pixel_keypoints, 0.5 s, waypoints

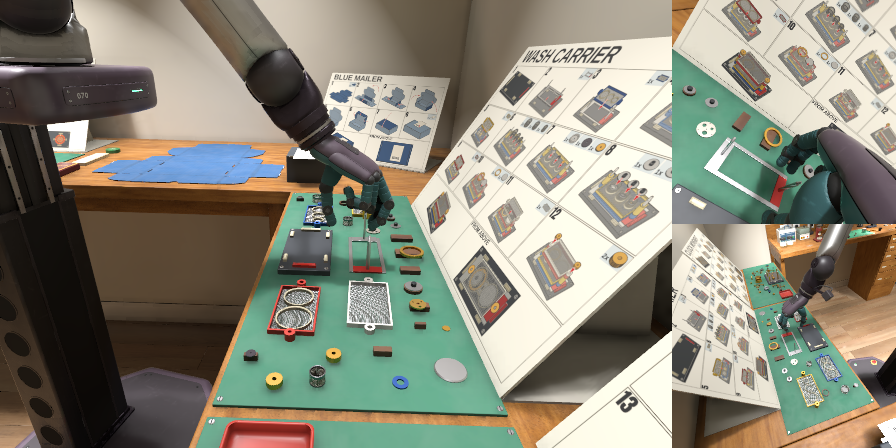R 26 -8 601, -3 92 39, 100 5 -2, 49, tips 15 15 124, 24 79 125, 6 79 125, -10 40 66, -22 39 60. Base. Camera 1186, 3 -92 -39

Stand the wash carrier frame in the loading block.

R535417567511520561550522563t500500500i500500500m500500500r500500499l500500500 B500500500
